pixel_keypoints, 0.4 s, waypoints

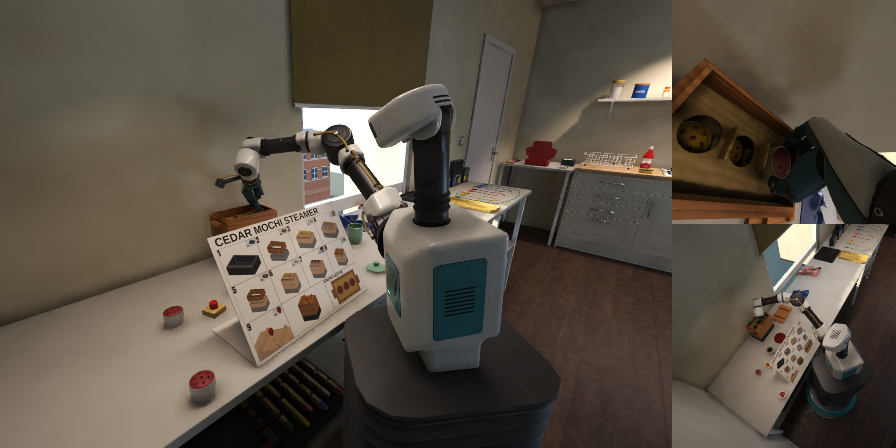R -300 -56 1153, 28 83 48, -53 -29 80, 27, tips 16 17 124, 15 74 126, 6 45 63, -10 43 56, -22 41 51. Base. Camera 1399, 1 -94 -34

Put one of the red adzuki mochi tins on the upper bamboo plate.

R407437502422481507420477497t501513498i501487497m500500500r500499500l501499500 B500500500
